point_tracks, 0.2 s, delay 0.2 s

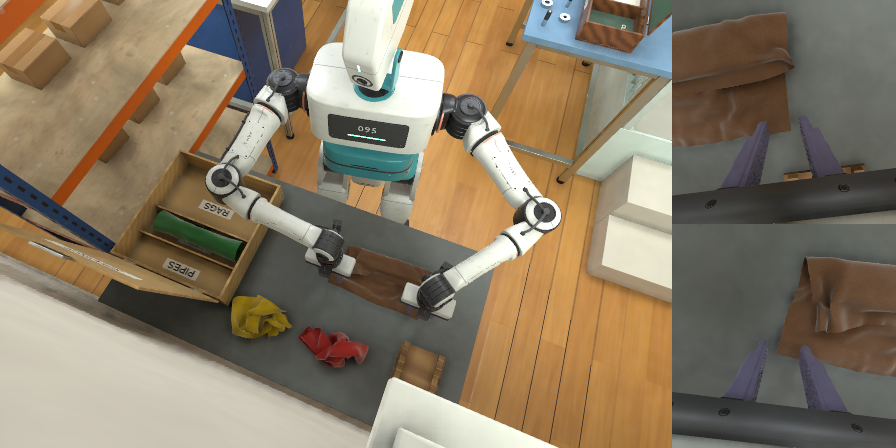R -12 155 1189, 2 40 92, 93 34 -17, 42. L 237 254 1140, 2 39 92, 92 34 -17, 42. Base. Camera 1983, -2 -41 -91
0: (329.7, 262.1, 1.079)
1: (321.6, 270.8, 1.194)
2: (340.7, 278.3, 1.183)
10: (424.8, 302.3, 1.029)
11: (427.5, 315.2, 1.134)
12: (406.8, 307.0, 1.145)
base: (0.000, 0.000, 0.000)

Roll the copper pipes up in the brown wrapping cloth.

0: (329.5, 264.9, 1.094)
1: (321.5, 273.3, 1.209)
2: (340.4, 280.7, 1.198)
10: (423.5, 303.8, 1.045)
11: (426.2, 317.0, 1.149)
12: (405.8, 308.9, 1.160)
